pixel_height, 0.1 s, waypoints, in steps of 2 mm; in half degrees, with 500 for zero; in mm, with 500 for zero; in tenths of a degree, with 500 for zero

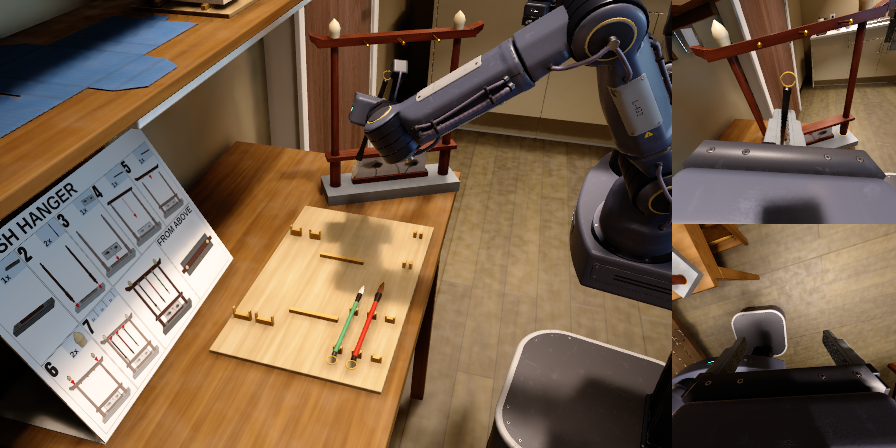R 456 459 1378, 0 100 0, 46 0 89, 110. L 75 439 1031, -4 19 98, 96 28 -2, 7. Base. Camera 1498, 0 57 82, 100 1 0

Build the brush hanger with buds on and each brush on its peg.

R530051520500500500500 L373087540504484478493
